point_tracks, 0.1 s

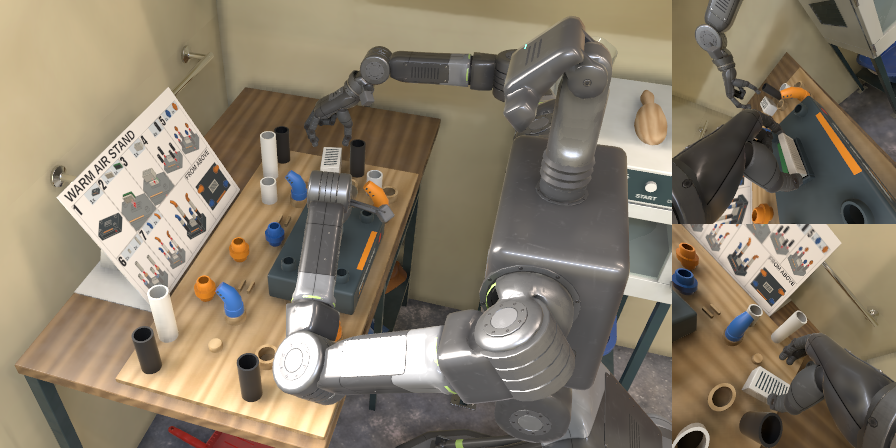R -13 -202 1590, 0 75 66, -100 -5 5, 56, tips 15 12 125, 23 83 126, 6 83 125, -10 40 66, -21 39 59. L 2 1 1335, -16 63 76, -30 70 -65, 44, tips 15 -6 124, 16 -86 126, 6 -45 63, -10 -42 56, -22 -42 51. Base. Camera 1009, 0 -76 -65
0: (329.3, 95.5, 1.511)
1: (345.2, 139.9, 1.588)
2: (313.7, 138.6, 1.592)
3: (0.015, 0.012, 0.125)
4: (0.023, 0.083, 0.126)
5: (0.006, 0.083, 0.125)
6: (-0.010, 0.040, 0.066)
7: (-0.021, 0.039, 0.059)
10: (346.7, 183.0, 1.245)
11: (331.5, 234.5, 1.315)
12: (340.8, 212.4, 1.356)
13: (0.015, -0.006, 0.124)
14: (0.016, -0.086, 0.126)
15: (0.006, -0.045, 0.063)
16: (-0.010, -0.042, 0.056)
17: (-0.022, -0.042, 0.051)
base: (0.000, 0.000, 0.000)

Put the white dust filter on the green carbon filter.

0: (329.2, 95.5, 1.511)
1: (344.1, 139.9, 1.588)
2: (314.8, 138.7, 1.592)
3: (0.015, 0.013, 0.125)
4: (0.023, 0.082, 0.126)
5: (0.006, 0.082, 0.125)
6: (-0.011, 0.040, 0.066)
10: (345.9, 183.2, 1.244)
11: (333.0, 232.5, 1.318)
12: (340.0, 215.7, 1.350)
13: (0.017, -0.032, 0.122)
14: (0.017, -0.060, 0.123)
15: (0.006, -0.044, 0.063)
16: (-0.011, -0.042, 0.056)
